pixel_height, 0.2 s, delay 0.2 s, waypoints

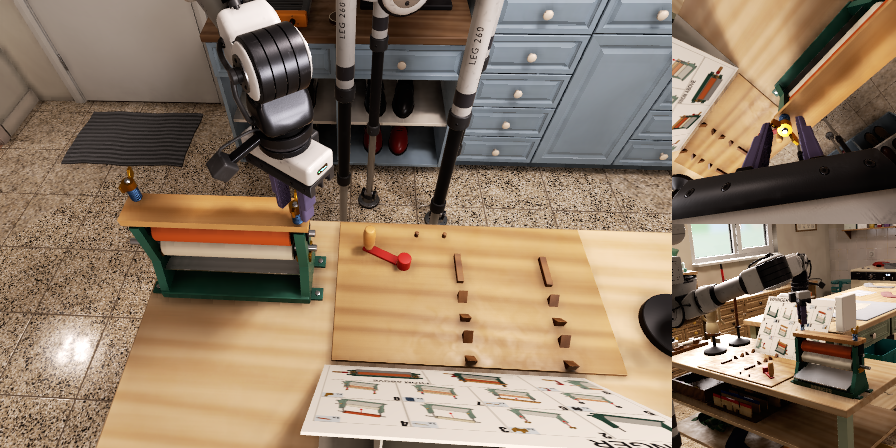R -69 463 380, 0 100 0, -80 0 61, 33. Base. Camera 707, -2 80 60, 100 2 0

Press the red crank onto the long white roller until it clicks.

R294201251500500501500 B500500500
